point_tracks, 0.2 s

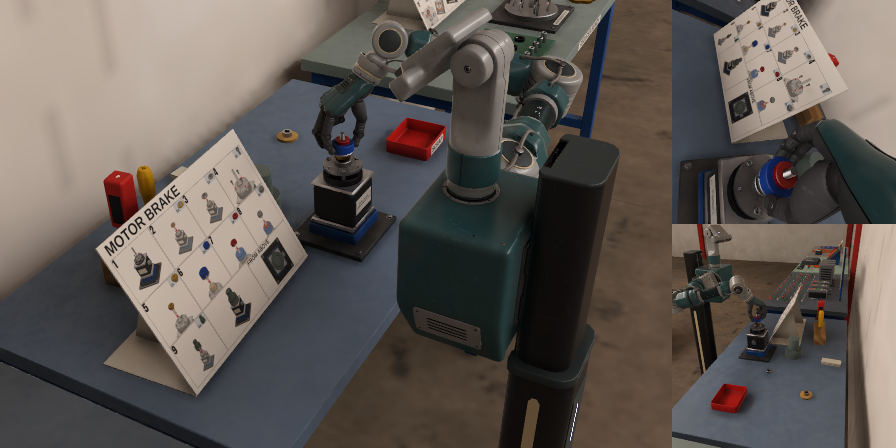R 14 -160 1684, 1 82 57, -92 23 -33, 38, tips 15 21 124, 24 74 125, 6 74 125, -10 40 59, -21 40 54. Base. Camera 1803, -2 -82 -57
0: (341.7, 87.5, 1.615)
1: (355.0, 139.7, 1.693)
2: (328.4, 145.6, 1.674)
3: (0.015, 0.021, 0.124)
4: (0.024, 0.074, 0.125)
5: (0.006, 0.074, 0.125)
6: (-0.010, 0.040, 0.059)
7: (-0.021, 0.040, 0.054)
base: (0.000, 0.000, 0.000)

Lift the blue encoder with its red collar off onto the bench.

0: (341.5, 84.8, 1.613)
1: (351.6, 137.9, 1.688)
2: (331.6, 142.4, 1.674)
3: (0.017, 0.051, 0.115)
4: (0.022, 0.057, 0.121)
5: (0.006, 0.060, 0.121)
6: (-0.010, 0.041, 0.057)
7: (-0.021, 0.041, 0.052)
